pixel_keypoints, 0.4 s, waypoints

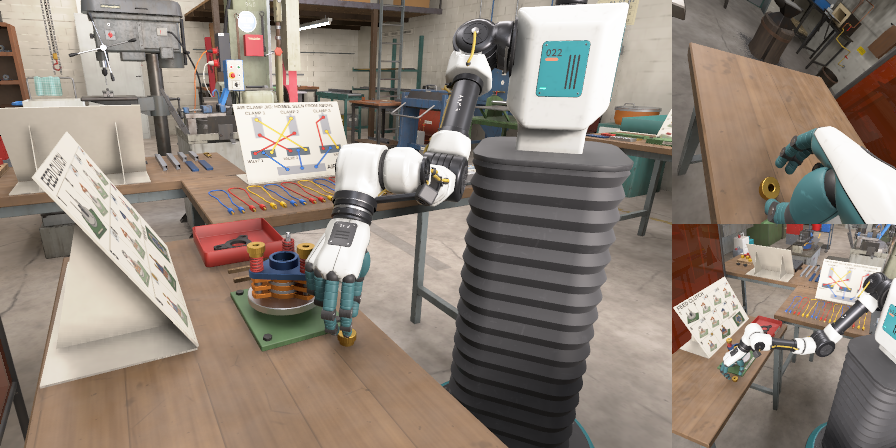R 16 134 629, -1 95 32, -35 30 -89, 37, tips 15 21 125, 24 73 125, 6 74 126, -10 40 66, -22 39 60. Base. Camera 373, 1 -95 -33

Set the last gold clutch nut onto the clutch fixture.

R512546514516645513503676514t500501500r500500500l500500500 B500500500
